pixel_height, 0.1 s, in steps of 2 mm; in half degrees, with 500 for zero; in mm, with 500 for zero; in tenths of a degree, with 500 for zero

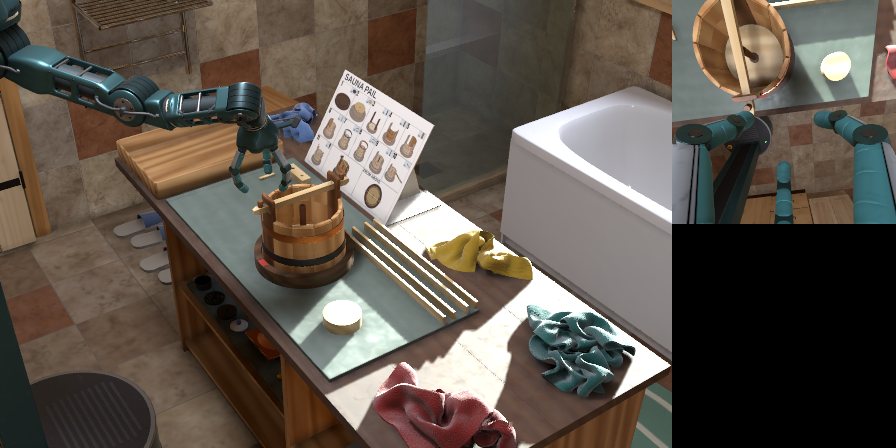R -170 1020 1669, 8 100 1, -7 1 -100, 80, tips 0 -48 153, 42 24 153, -42 24 153. Base. Camera 2184, -1 56 83, 100 1 0

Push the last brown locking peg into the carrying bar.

done
